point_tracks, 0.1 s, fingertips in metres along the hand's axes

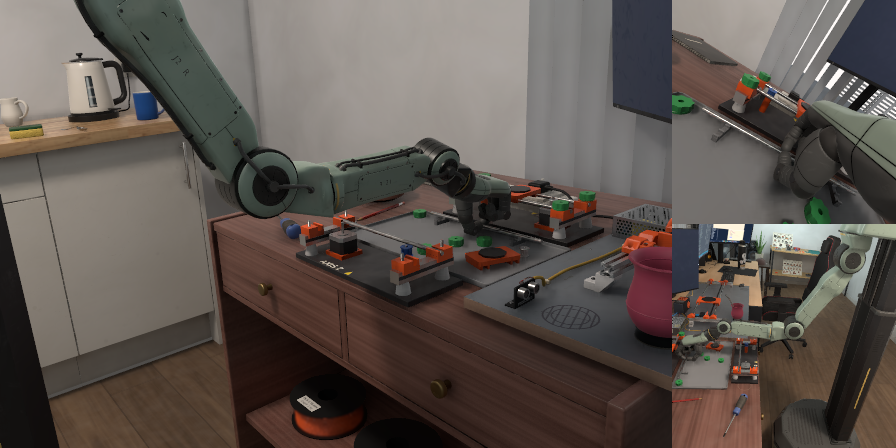R 304 11 1266, 22 81 54, 76 -49 43, 0, tips 23 47 128, 25 66 130, 8 52 80, -13 49 72. Base. Camera 412, -6 -95 -30
0: (476.5, 178.8, 1.201)
1: (478.9, 230.6, 1.261)
2: (485.2, 225.8, 1.270)
3 thumb: (0.023, 0.047, 0.128)
4 index: (0.025, 0.066, 0.130)
5 middle: (0.008, 0.052, 0.080)
6 ring: (-0.013, 0.049, 0.072)
base: (0.000, 0.000, 0.000)

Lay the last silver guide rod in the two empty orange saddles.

0: (476.5, 178.7, 1.201)
1: (478.9, 230.5, 1.261)
2: (485.2, 225.7, 1.270)
3 thumb: (0.023, 0.052, 0.124)
4 index: (0.026, 0.059, 0.127)
5 middle: (0.008, 0.052, 0.077)
6 ring: (-0.013, 0.050, 0.070)
